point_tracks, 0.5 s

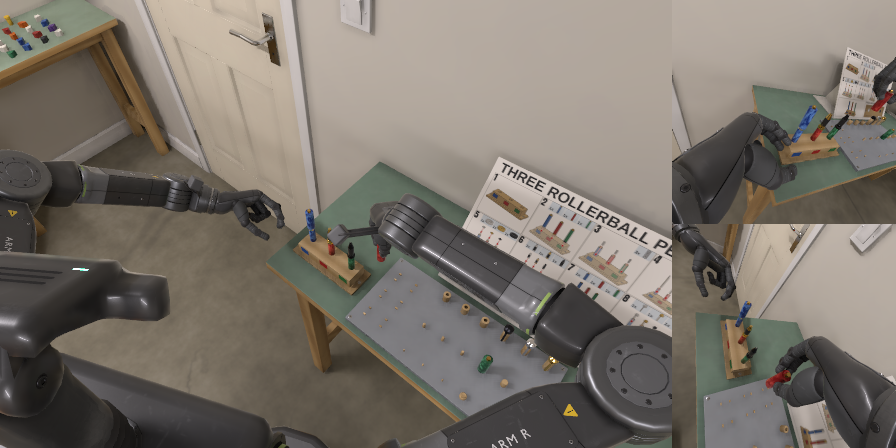R 88 42 823, 5 61 79, -11 -78 61, 10, tips 15 35 125, 23 61 125, 6 60 125, -10 43 56, -22 42 51. L -147 11 994, 64 76 10, -66 62 -42, 29, tips 15 -25 125, 24 -69 126, 6 -69 126, -10 -40 66, -21 -39 59. Base. Camera 868, -5 -61 -79
0: (383.7, 204.3, 0.728)
1: (382.6, 251.8, 0.814)
2: (379.8, 238.8, 0.832)
3: (0.015, 0.035, 0.125)
4: (0.023, 0.061, 0.125)
5: (0.006, 0.060, 0.125)
6: (-0.010, 0.043, 0.056)
7: (-0.022, 0.042, 0.051)
10: (235.7, 187.5, 0.982)
11: (262.8, 234.5, 0.983)
12: (278.4, 221.0, 1.004)
13: (0.015, -0.025, 0.125)
14: (0.024, -0.069, 0.126)
15: (0.006, -0.069, 0.126)
16: (-0.010, -0.040, 0.066)
17: (-0.021, -0.039, 0.059)
base: (0.000, 0.000, 0.000)

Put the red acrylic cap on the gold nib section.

0: (328.4, 163.9, 0.767)
1: (332.6, 211.0, 0.856)
2: (331.5, 203.3, 0.868)
3: (0.016, 0.050, 0.120)
4: (0.022, 0.054, 0.123)
5: (0.006, 0.053, 0.122)
7: (-0.021, 0.042, 0.051)
10: (235.5, 187.5, 0.982)
11: (262.6, 234.5, 0.983)
12: (278.4, 220.9, 1.005)
14: (0.023, -0.069, 0.126)
16: (-0.010, -0.041, 0.066)
17: (-0.021, -0.040, 0.059)
